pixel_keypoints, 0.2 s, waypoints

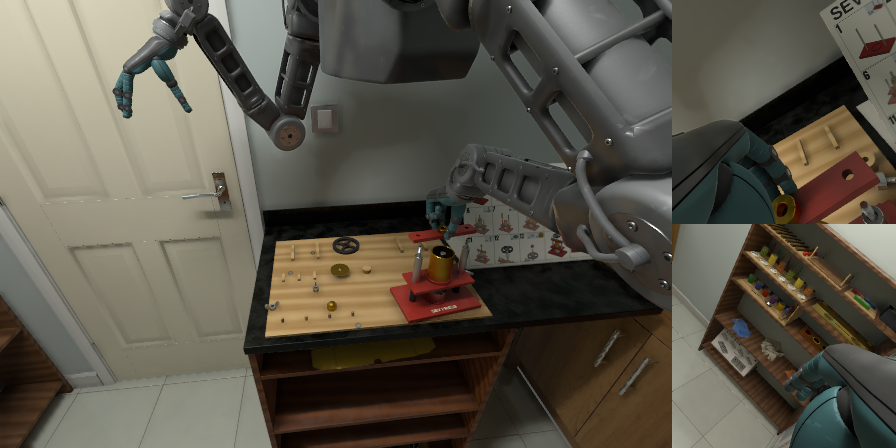R -382 -245 663, 2 86 51, -94 20 -29, 96, tips 15 -12 123, 21 106 124, 4 106 125, -13 107 122. L 252 14 729, 3 86 52, 23 50 -84, 25, tips 15 -27 124, 24 -66 125, 7 -67 125, -10 -43 56. Base. Camera 1465, -2 -86 -51

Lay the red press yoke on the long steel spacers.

R303232500351325500292332500 L618441474612518485605507468t502481494i498510497m499510497r500500500
